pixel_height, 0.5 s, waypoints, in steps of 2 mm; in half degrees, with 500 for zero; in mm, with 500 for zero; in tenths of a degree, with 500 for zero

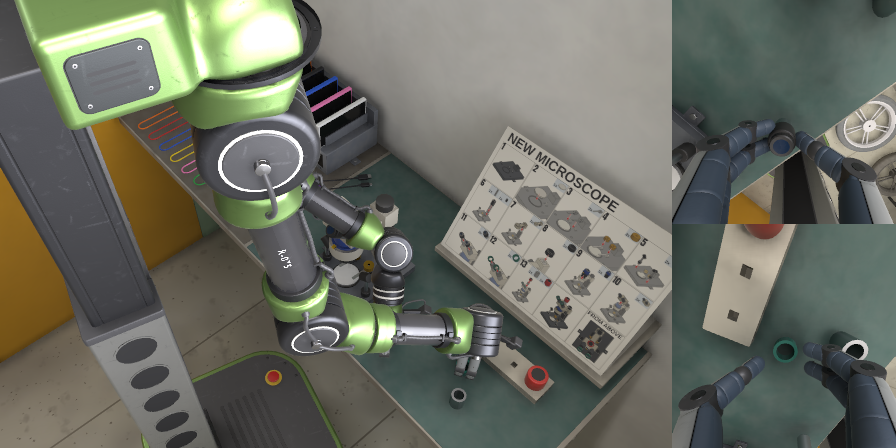R 264 1219 629, 0 100 0, -32 0 -95, 41, tips 0 -30 145, 12 29 146, -12 29 146. L 95 1214 666, 1 100 1, -9 1 -100, 21, tips 0 19 145, 12 -18 146, -12 -19 147. Base. Camera 1991, 0 78 63, 100 0 0

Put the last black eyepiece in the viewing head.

R467356386500500500499t500500500i500500500m500500500 L347306440514538473484t500485494i500512496m500514495 B500500500
